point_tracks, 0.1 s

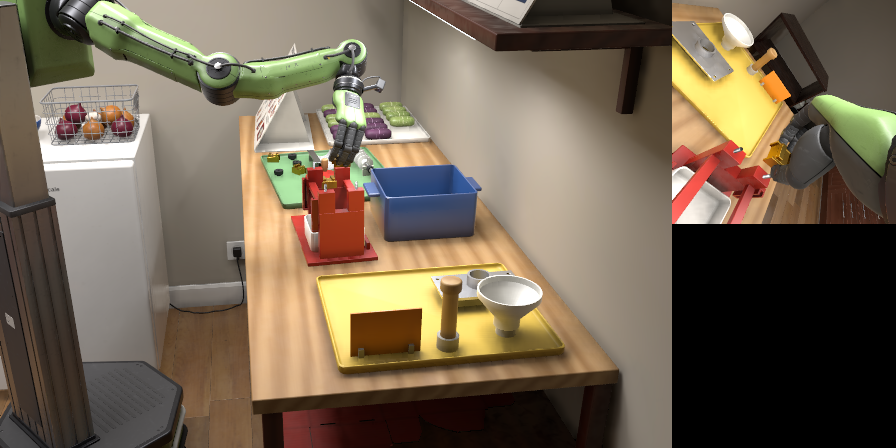R 13 -141 1607, -30 91 27, 23 35 -91, 22, tips 15 29 124, 21 66 125, 5 67 125, -12 62 122. Base. Camera 763, -1 -91 -40
0: (358.7, 102.9, 1.574)
1: (338.7, 154.1, 1.626)
2: (343.5, 159.5, 1.588)
3: (0.015, 0.029, 0.124)
4: (0.021, 0.066, 0.125)
5: (0.005, 0.067, 0.125)
6: (-0.012, 0.062, 0.122)
base: (0.000, 0.000, 0.000)

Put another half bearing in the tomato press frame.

0: (358.2, 105.7, 1.577)
1: (339.6, 157.9, 1.622)
2: (342.6, 161.3, 1.597)
3: (0.017, 0.046, 0.119)
4: (0.021, 0.057, 0.122)
5: (0.005, 0.060, 0.123)
